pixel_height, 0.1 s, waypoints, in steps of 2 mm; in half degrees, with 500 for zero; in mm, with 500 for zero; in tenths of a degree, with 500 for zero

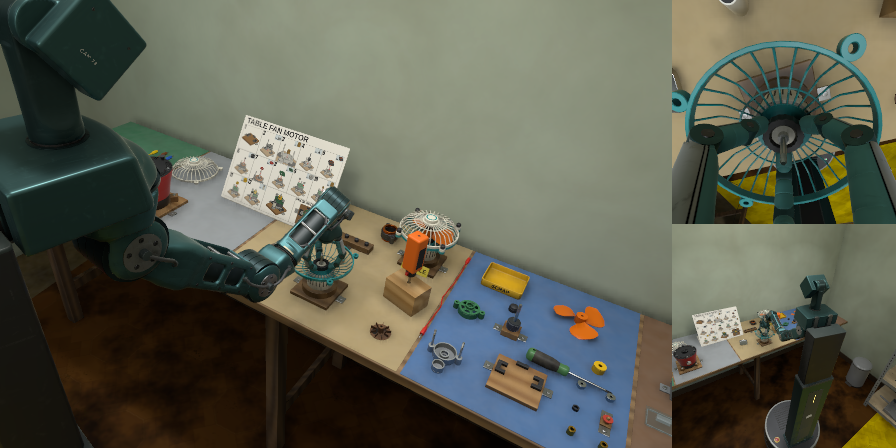R 23 845 1057, 0 100 -1, 22 -1 -98, 37, tips 0 -27 152, 24 14 152, -22 13 152. Base. Camera 1747, 4 56 83, 100 -7 0

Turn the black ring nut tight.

R320261451501552500485t500501500i498499500m502499500 B500500501
